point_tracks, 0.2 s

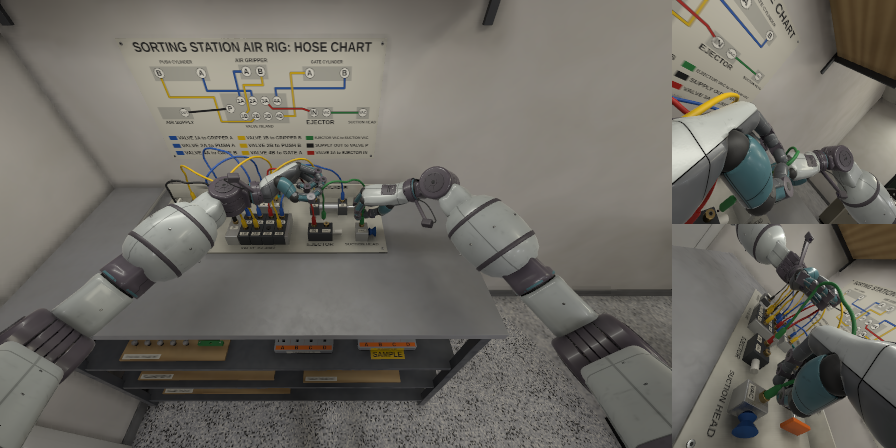R 92 -31 843, -25 40 88, -94 -33 -12, 0, tips 20 53 152, 35 74 156, 9 62 152. L -34 -89 717, 92 38 -9, -37 78 -50, 0, tips 24 -47 134, 28 -65 136, 9 -56 78. Base. Head 0 45. Camera 666, 0 -71 -71
0: (379.0, 194.6, 0.738)
1: (366.9, 214.3, 0.845)
2: (361.0, 212.2, 0.842)
3: (0.020, 0.053, 0.152)
4: (0.035, 0.074, 0.156)
5: (0.009, 0.062, 0.152)
10: (282.3, 174.0, 0.729)
11: (321.1, 192.6, 0.712)
12: (324.0, 187.2, 0.722)
13: (0.024, -0.047, 0.134)
14: (0.028, -0.065, 0.136)
15: (0.009, -0.056, 0.078)
base: (0.000, 0.000, 0.000)
head: (-0.001, 0.785)

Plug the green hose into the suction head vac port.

0: (378.3, 196.6, 0.746)
1: (366.6, 216.1, 0.852)
2: (360.8, 214.0, 0.850)
3: (0.026, 0.083, 0.138)
4: (0.030, 0.052, 0.147)
5: (0.008, 0.051, 0.146)
10: (282.2, 173.1, 0.729)
11: (320.8, 191.7, 0.713)
12: (323.8, 186.3, 0.723)
13: (0.027, -0.070, 0.119)
14: (0.033, -0.043, 0.121)
